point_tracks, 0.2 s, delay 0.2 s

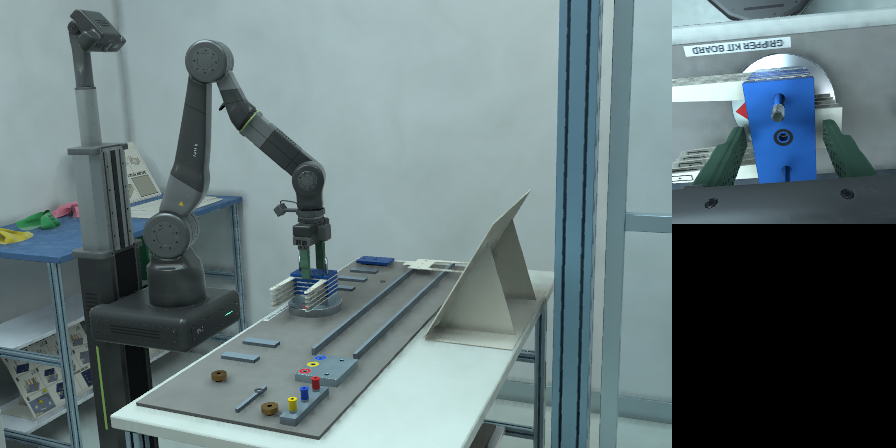R -55 111 1777, 4 98 21, 41 -21 89, 68. Base. Camera 585, -4 -98 -21
0: (310.2, 220.4, 1.752)
1: (304.3, 273.7, 1.738)
2: (320.3, 264.2, 1.816)
base: (0.000, 0.000, 0.000)

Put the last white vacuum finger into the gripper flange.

0: (310.6, 217.8, 1.751)
1: (304.8, 271.0, 1.737)
2: (320.7, 261.6, 1.815)
